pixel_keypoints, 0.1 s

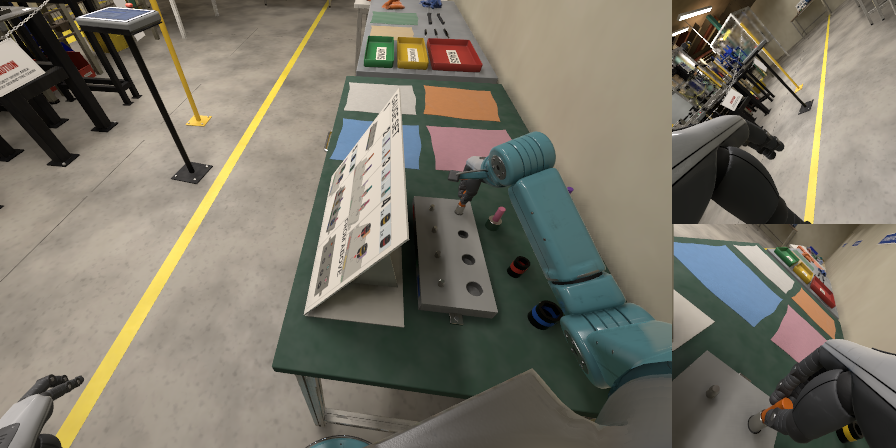R 297 -64 664, 1 61 79, 23 -77 60, 5, tips 15 38 124, 21 57 125, 4 59 125. L -407 306 446, -9 51 86, 43 79 -43, 96, tips 15 12 123, 21 -106 124, 4 -106 125. Base. Head -20 49. Camera 1390, 0 -66 -75

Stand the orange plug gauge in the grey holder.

R646397505626463507626455501t500517493i499489496m500493497 L170804500 B500500500 E499500
